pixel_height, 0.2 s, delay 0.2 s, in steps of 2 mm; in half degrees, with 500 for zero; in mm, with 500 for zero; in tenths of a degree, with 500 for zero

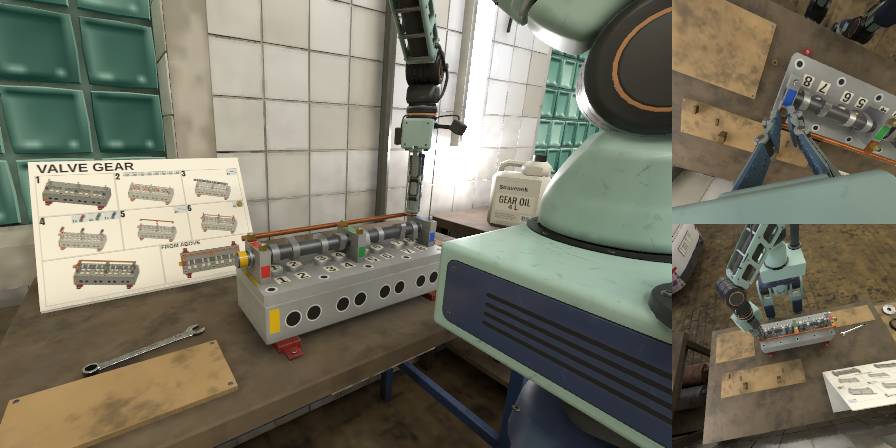R 178 156 751, 0 100 0, -37 0 -93, 12. Base. Camera 1159, 1 27 96, 100 -2 0

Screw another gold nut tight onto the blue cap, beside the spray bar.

R412203501500560500515 B500500500
